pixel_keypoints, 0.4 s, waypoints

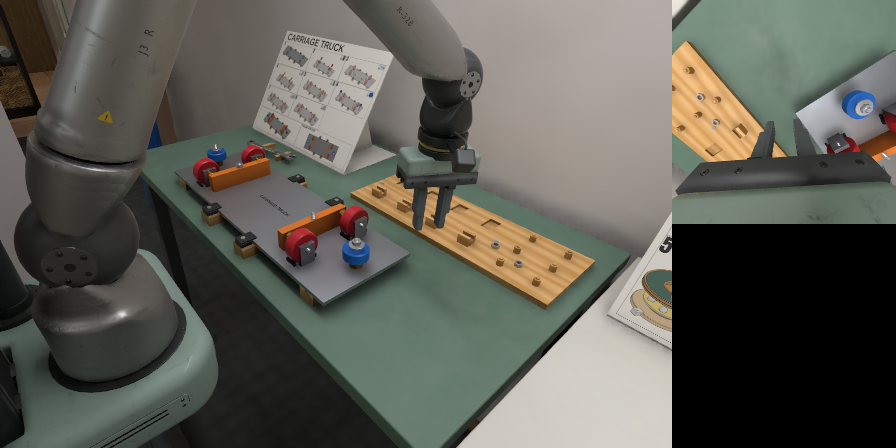R 150 -6 662, -1 83 55, -98 9 -15, 26. Base. Camera 423, 1 -84 -55

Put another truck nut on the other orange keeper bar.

R647392540641485547622498525
